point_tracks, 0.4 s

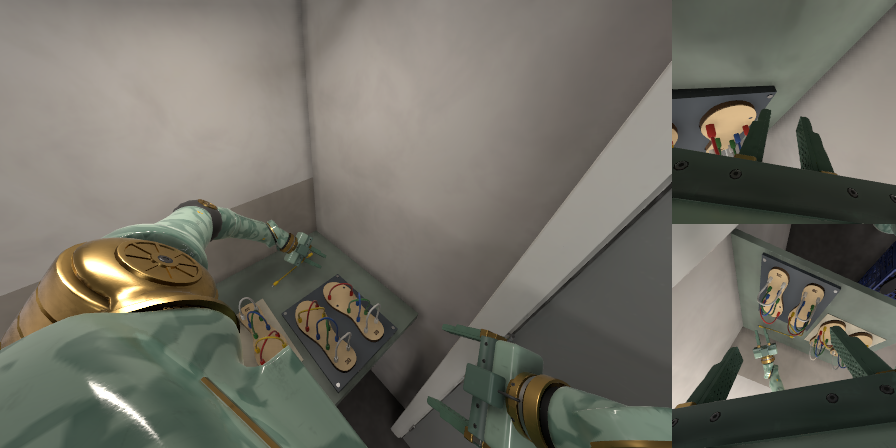R 175 226 358, -31 23 92, -37 86 -34, 100. L -59 135 827, 75 49 44, 43 -87 24, 31. Base. Head 46 39. Camera 707, 0 -78 -63
0: (526.6, 402.8, 0.248)
1: (451.5, 326.2, 0.379)
2: (436.0, 407.3, 0.338)
10: (291.9, 244.9, 0.775)
11: (322.1, 253.2, 0.833)
12: (316.0, 265.7, 0.821)
base: (0.000, 0.000, 0.000)
head: (0.799, 0.682)

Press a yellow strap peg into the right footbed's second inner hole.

0: (526.9, 403.0, 0.248)
1: (451.7, 326.3, 0.379)
2: (436.2, 407.5, 0.338)
10: (289.1, 243.6, 0.782)
11: (315.2, 246.2, 0.870)
12: (306.8, 255.2, 0.880)
